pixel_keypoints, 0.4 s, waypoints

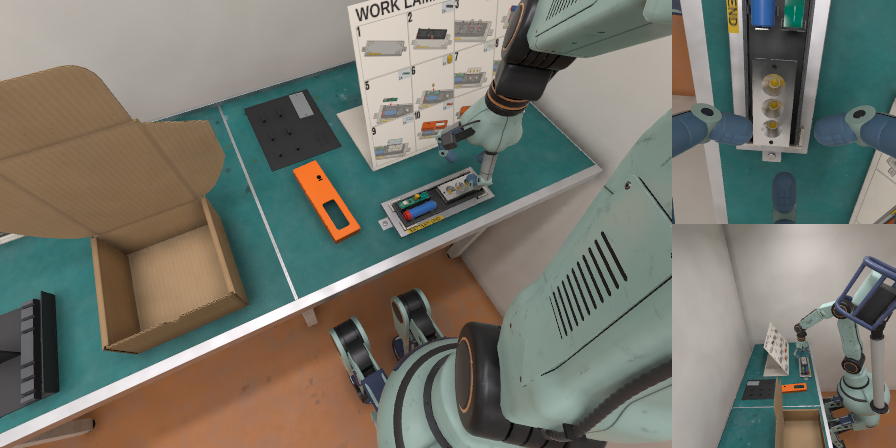R 250 -108 582, 1 47 88, 2 -88 47, 46, tips 0 -31 133, 26 15 133, -26 16 133. Base. Head -25 63. Camera 547, 0 -45 -89

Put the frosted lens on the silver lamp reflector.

R560319448552422455545377461t500500499i501500500m499500500 B500500500
